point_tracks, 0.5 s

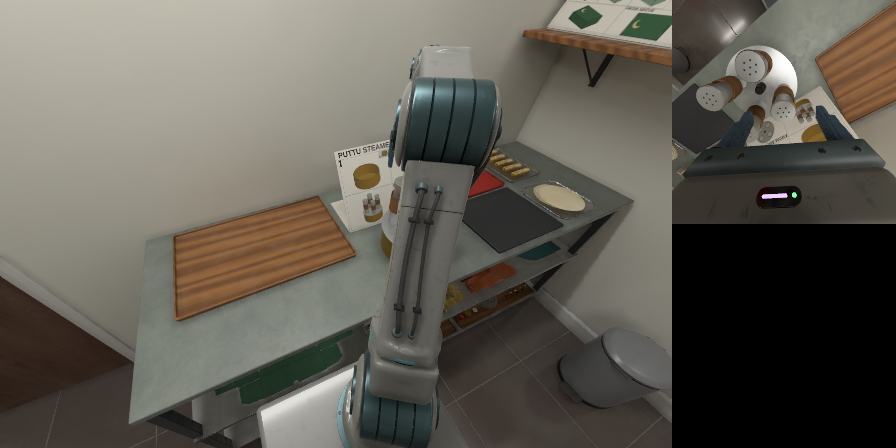R 198 -165 709, 0 71 70, -100 -6 6, 90. Base. Head -23 44. Camera 1545, 0 -71 -70
0: (418.3, 117.5, 0.625)
1: (429.3, 162.7, 0.706)
2: (387.8, 160.9, 0.713)
base: (0.000, 0.000, 0.000)
head: (-0.403, 0.775)

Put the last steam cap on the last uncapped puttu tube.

0: (418.8, 122.4, 0.596)
1: (430.2, 168.8, 0.677)
2: (387.0, 167.1, 0.683)
